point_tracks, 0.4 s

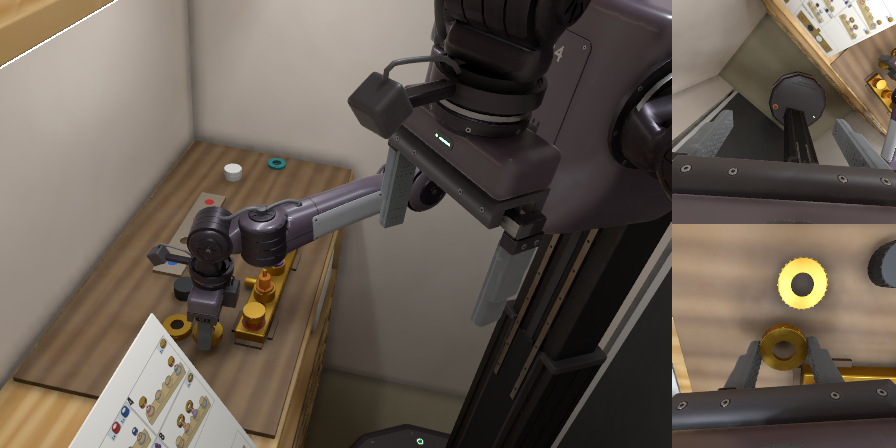R -218 181 971, -16 80 58, 6 -58 81, 49. L 78 24 439, -11 79 61, -49 -57 65, 110. Base. Camera 809, 11 -79 -61
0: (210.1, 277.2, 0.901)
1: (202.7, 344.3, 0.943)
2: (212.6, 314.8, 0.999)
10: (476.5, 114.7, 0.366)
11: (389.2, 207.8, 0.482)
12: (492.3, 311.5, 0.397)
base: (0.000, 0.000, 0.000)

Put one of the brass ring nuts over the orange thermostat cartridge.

0: (229.6, 236.3, 0.881)
1: (225.3, 305.0, 0.928)
2: (207.2, 283.3, 0.959)
10: (478.3, 113.0, 0.367)
11: (390.7, 206.6, 0.483)
12: (494.0, 309.7, 0.397)
